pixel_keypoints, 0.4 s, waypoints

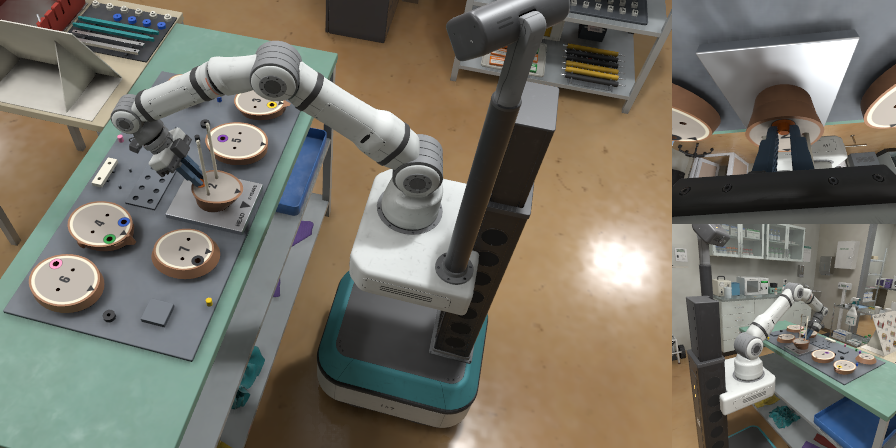R -335 -111 1584, 57 61 55, 25 -77 59, 13. Base. Camera 1293, 3 -61 -79

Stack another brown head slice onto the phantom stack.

R328379498358440495366418501 B500500500
